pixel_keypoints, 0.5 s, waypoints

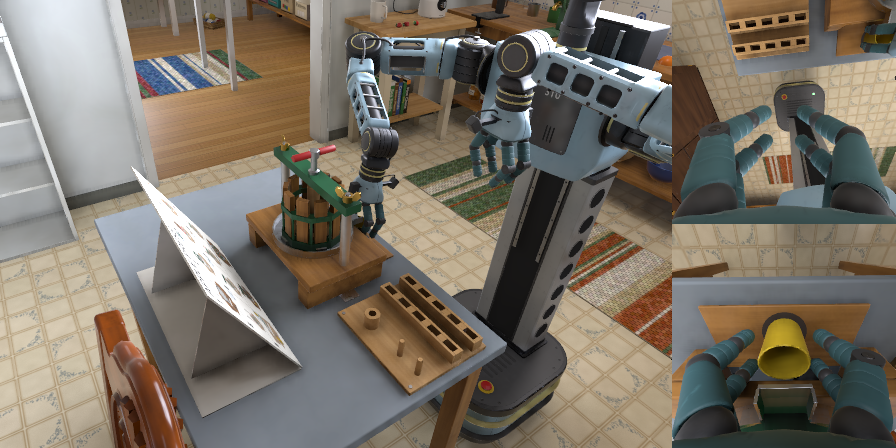R 54 4 1184, -20 85 48, 56 50 -66, 60, tips 19 -38 131, 19 38 131, -19 38 131, -19 -38 131. L 297 -96 898, -4 81 59, -46 -54 71, 26, tips 19 21 131, 19 -21 131, -19 -21 131, -19 21 131. Base. Camera 734, 4 -81 -59

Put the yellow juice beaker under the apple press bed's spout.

R545391475522447479544473473t500499500i500501500m500500500r500500500 L671333500646414502665432498i500499500m500500500r500500500 B500500500
